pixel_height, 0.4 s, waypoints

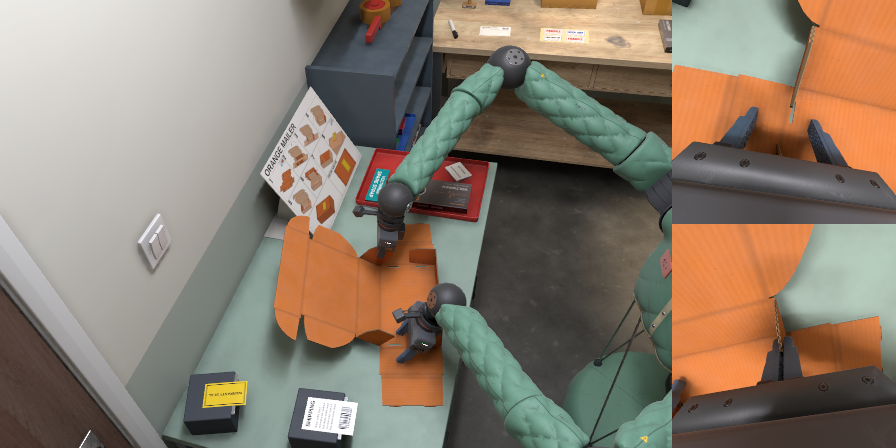R 4 1254 1079, -21 98 2, 6 -1 100, 3. L 40 1302 811, -50 87 3, 6 0 100, 70. Base. Camera 1320, -7 72 69, 100 10 0

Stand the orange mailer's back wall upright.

R391257045500499517497 L401346009500499501499 B500500500
